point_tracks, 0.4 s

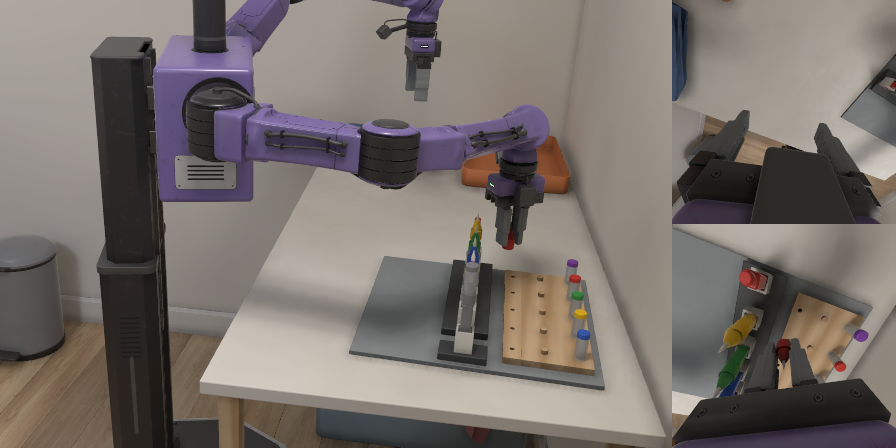R 326 25 1503, -3 92 38, 95 -9 29, 20. L 182 -304 1815, -4 92 38, 11 38 -92, 94. Base. Camera 1506, 4 -92 -38
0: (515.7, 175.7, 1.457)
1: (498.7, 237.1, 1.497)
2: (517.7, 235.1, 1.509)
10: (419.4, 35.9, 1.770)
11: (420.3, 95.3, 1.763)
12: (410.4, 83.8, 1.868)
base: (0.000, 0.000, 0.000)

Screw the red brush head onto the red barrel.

0: (493.8, 149.3, 1.496)
1: (486.4, 210.7, 1.533)
2: (487.3, 207.2, 1.550)
10: (419.4, 35.5, 1.770)
11: (420.3, 94.9, 1.763)
12: (410.4, 83.4, 1.868)
